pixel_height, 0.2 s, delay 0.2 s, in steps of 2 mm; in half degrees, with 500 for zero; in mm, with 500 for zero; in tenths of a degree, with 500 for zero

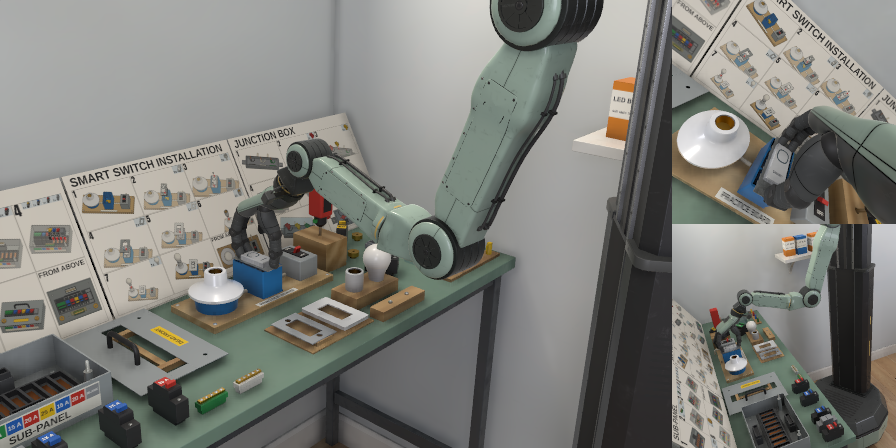R -151 623 1467, -1 100 2, -75 -2 66, 68, tips 19 10 149, 32 97 150, 8 97 150, -14 52 67. Base. Camera 1518, 1 35 94, 100 -2 0

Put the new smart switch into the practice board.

R257263436499500500485t502530496i498488498m500488497r500500500 B500500500
